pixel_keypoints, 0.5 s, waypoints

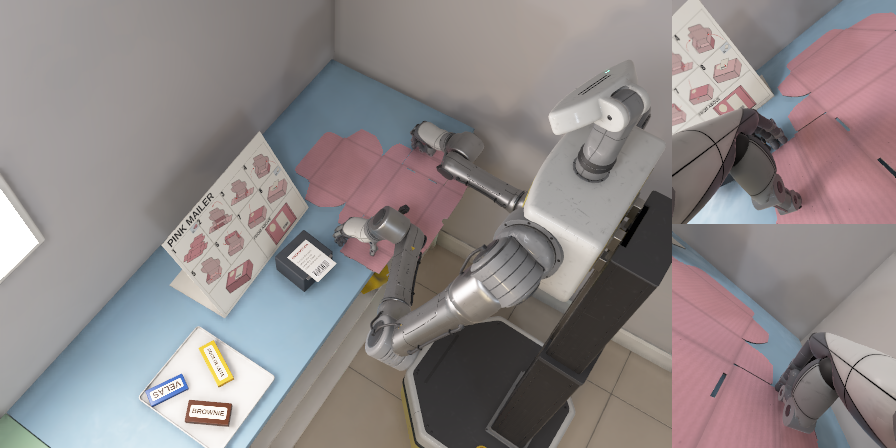R 250 -246 2191, -20 20 96, -68 -73 1, 0, tips 22 48 87, 19 52 135, 7 47 80, -11 43 71. L 68 57 1995, 6 56 83, 84 42 -34, 75, tips 11 -5 134, 25 -97 135, 6 -96 135, -11 -98 131. Base. Camera 2527, 1 -53 -85

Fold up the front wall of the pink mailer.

R594367499583389499579382499t500500500i499499499m500500501r500500500 L523497499537542499511523498t500500500i500500500m501501500r500500500 B500500500
